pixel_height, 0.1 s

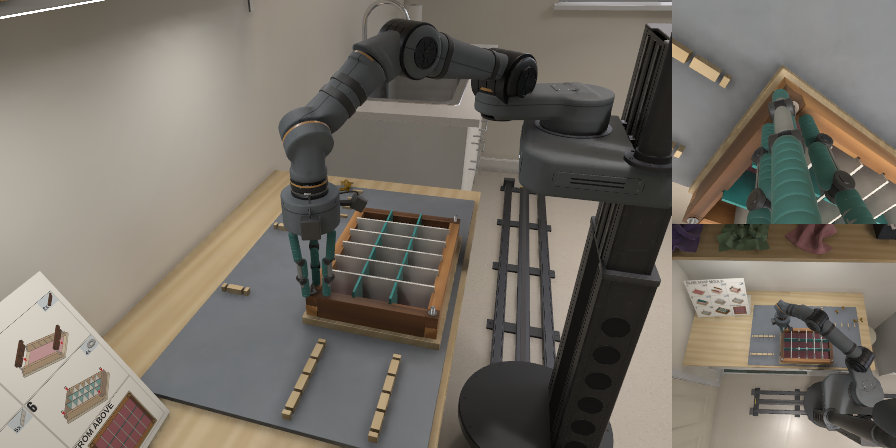R -57 574 757, 0 100 0, -88 0 47, 29. Base. Camera 671, -2 50 86, 100 3 0

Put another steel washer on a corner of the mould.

R315267132500500500500 B500500500
